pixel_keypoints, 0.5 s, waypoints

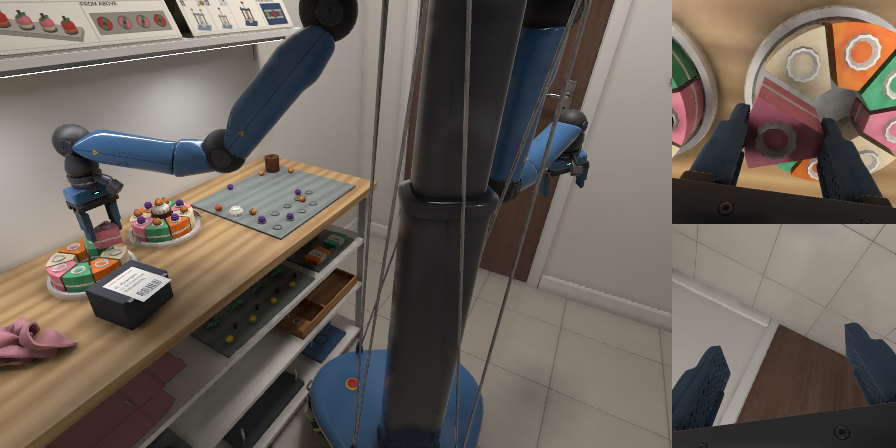R 687 -113 1196, 28 69 67, -96 25 14, 94. L -567 15 961, 0 86 51, -55 42 -72, 54. Base. Camera 603, 0 -86 -51

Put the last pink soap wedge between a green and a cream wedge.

R727396500 L261468530264540532288522524 B500500500
